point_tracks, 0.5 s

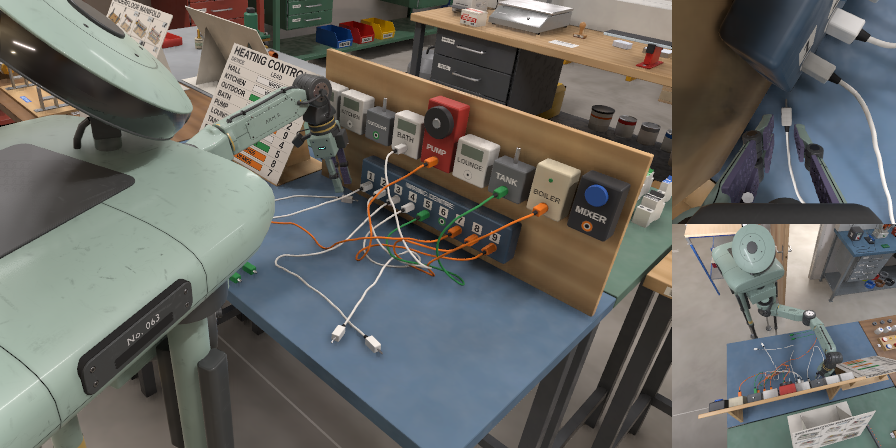R 10 -105 1418, 26 79 55, -25 61 -75, 26. Base. Camera 1558, 5 -85 -52
0: (325.9, 138.3, 1.351)
1: (341.1, 175.6, 1.435)
2: (336.6, 185.8, 1.401)
base: (0.000, 0.000, 0.000)

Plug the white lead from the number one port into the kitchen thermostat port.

0: (327.1, 139.5, 1.350)
1: (343.7, 176.2, 1.433)
2: (339.8, 186.6, 1.399)
